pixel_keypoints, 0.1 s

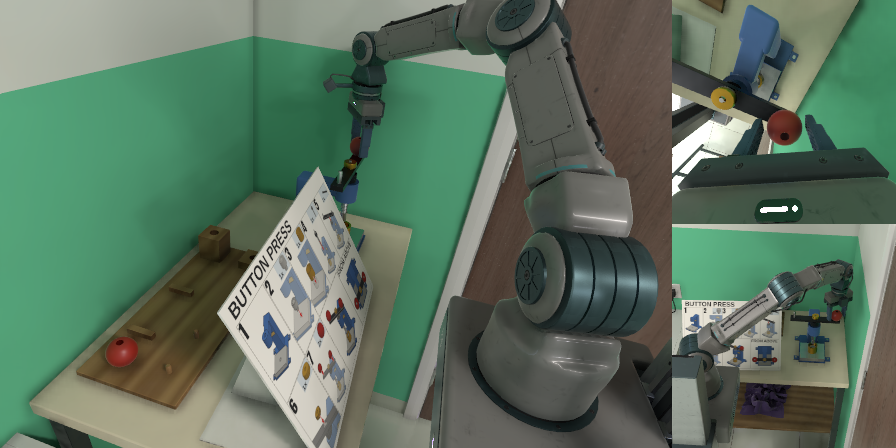R 57 -188 1003, -9 84 53, -25 -54 81, 60. Base. Camera 594, 11 -84 -52

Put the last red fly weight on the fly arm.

R530299490528384488517365494 B500500500
